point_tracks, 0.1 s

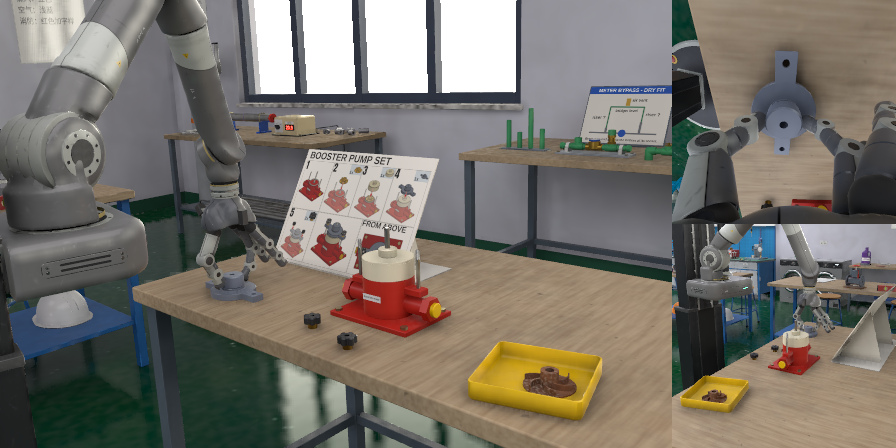R -227 111 1509, 5 97 23, 70 -20 68, 44, tips 0 -35 175, 30 118 163, 0 32 178, -30 118 163. Base. Camera 484, -5 -97 -23
0: (226.5, 220.2, 1.482)
1: (219.3, 277.4, 1.487)
2: (242.9, 270.2, 1.531)
3: (0.000, -0.035, 0.175)
4: (0.030, 0.118, 0.163)
5: (0.000, 0.032, 0.178)
6: (-0.030, 0.118, 0.163)
base: (0.000, 0.000, 0.000)

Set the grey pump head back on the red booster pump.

0: (228.0, 211.8, 1.475)
1: (223.6, 268.3, 1.486)
2: (241.7, 263.0, 1.519)
3: (0.000, -0.015, 0.169)
4: (0.030, 0.110, 0.169)
5: (0.000, 0.004, 0.168)
6: (-0.030, 0.110, 0.169)
